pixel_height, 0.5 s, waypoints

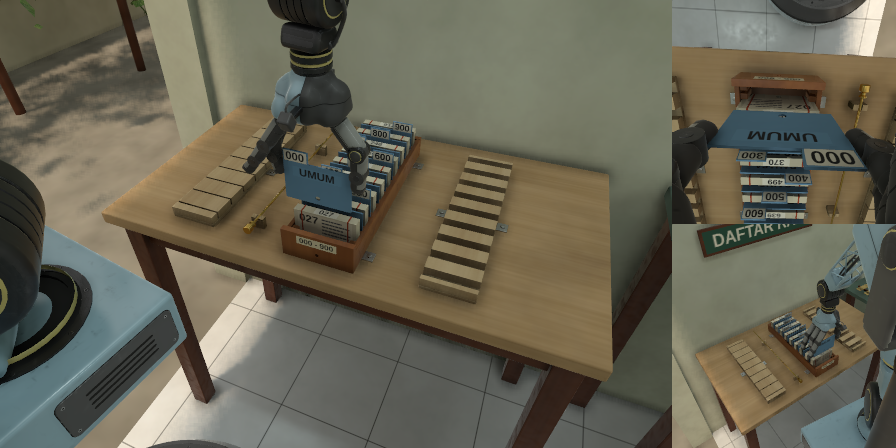R -41 428 645, -1 100 1, -92 -2 40, 121, tips 0 -75 176, 30 110 169, 0 69 178, -30 100 173. Base. Camera 613, -1 64 77, 100 2 0

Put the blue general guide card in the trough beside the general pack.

R319199130499500500485t500505501i500502499m500492501r500500500 B500500500
